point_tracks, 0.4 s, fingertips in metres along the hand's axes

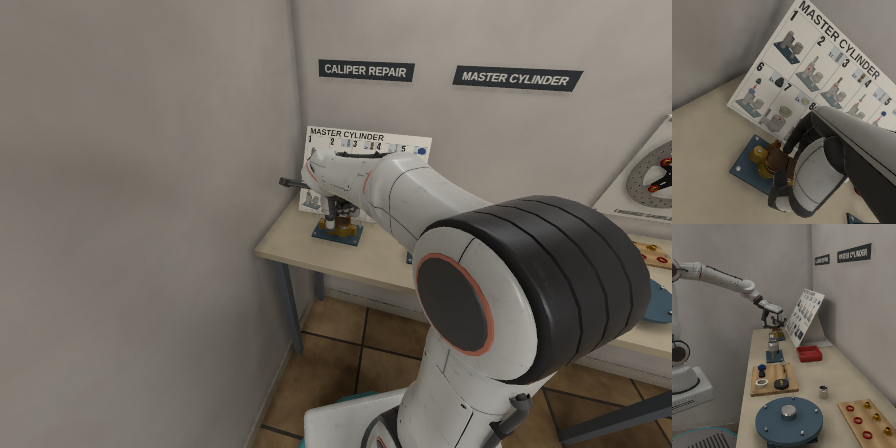R 0 -10 797, 1 74 67, 29 -64 71, 19, tips 23 36 155, 25 90 157, 9 62 105, -14 57 94, -30 56 85. Camera 561, 0 -76 -65
0: (334.4, 189.0, 0.716)
1: (333.2, 223.7, 0.783)
2: (336.7, 216.1, 0.810)
3 thumb: (0.023, 0.036, 0.155)
4 index: (0.025, 0.090, 0.157)
5 middle: (0.009, 0.062, 0.105)
6 ring: (-0.014, 0.057, 0.094)
7 little: (-0.030, 0.056, 0.085)

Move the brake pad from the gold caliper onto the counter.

0: (334.6, 189.3, 0.716)
1: (334.1, 222.3, 0.789)
2: (336.1, 218.1, 0.804)
3 thumb: (0.024, 0.045, 0.153)
4 index: (0.026, 0.084, 0.154)
5 middle: (0.009, 0.062, 0.100)
6 ring: (-0.014, 0.057, 0.090)
7 little: (-0.029, 0.056, 0.081)
